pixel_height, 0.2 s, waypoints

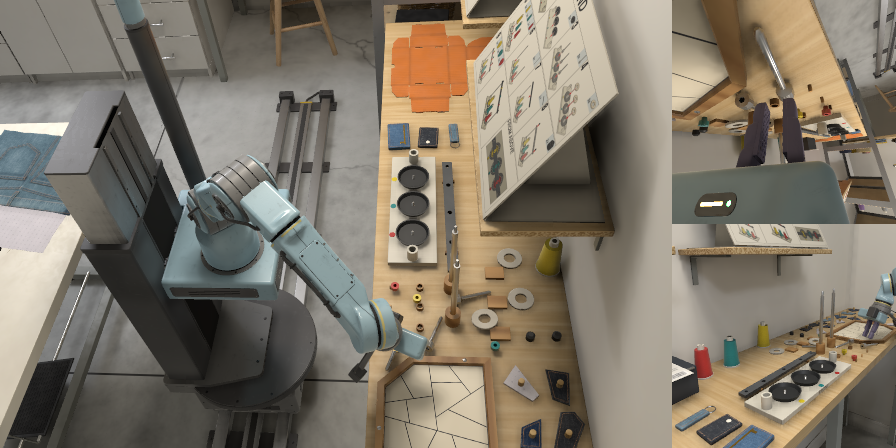R 7 1120 625, 21 91 37, -87 0 49, 16. Base. Camera 1169, -8 77 64, 100 10 0

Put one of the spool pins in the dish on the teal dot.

R393338048501499500500 B500500500
